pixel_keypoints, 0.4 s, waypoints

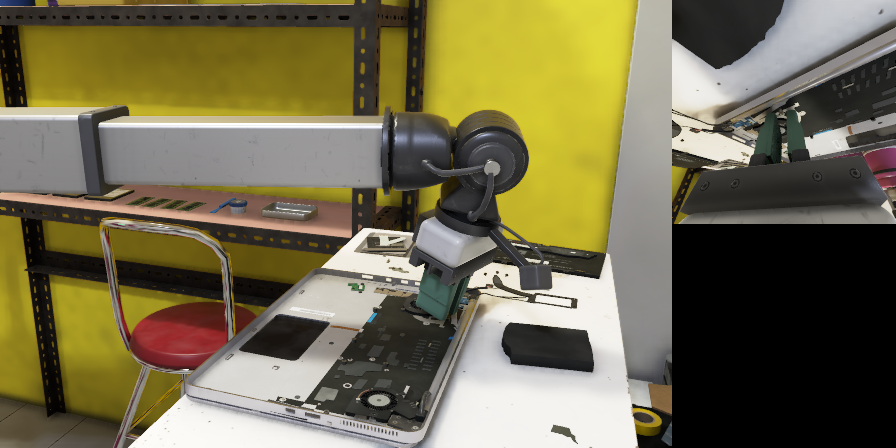R 116 87 751, -21 87 45, -66 22 -72, 11. Camera 324, 1 -96 -28

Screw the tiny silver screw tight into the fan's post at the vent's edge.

R632468524594611489605628480
